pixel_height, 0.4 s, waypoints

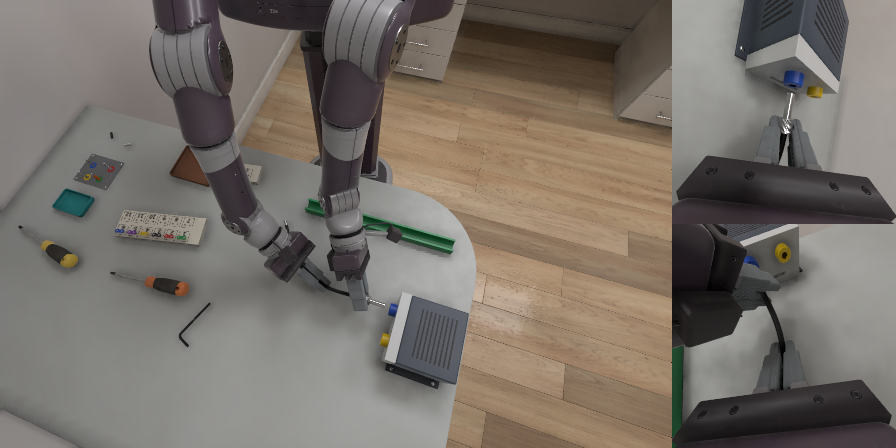R -69 708 170, 62 64 -45, -58 -1 -81, 7. L 17 683 127, 18 65 -74, -23 -71 -67, 17. Base. Camera 742, -5 91 40, 100 5 0

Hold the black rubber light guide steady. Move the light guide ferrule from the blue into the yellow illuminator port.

R318290035500500500497 L358309059500501501483 B500500500
